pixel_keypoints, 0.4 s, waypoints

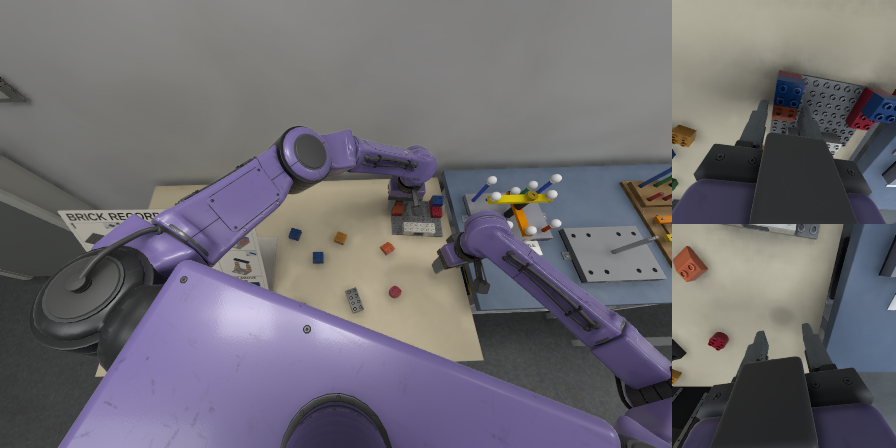R 300 110 696, 0 43 90, 97 -22 10, 50. L 199 -56 818, 0 43 90, 100 6 -3, 44. Base. Head 20 64. Camera 757, 0 -43 -90

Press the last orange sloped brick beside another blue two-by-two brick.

R629537497597564498621555498 L570439496571473497551471496 B500500500 E500500
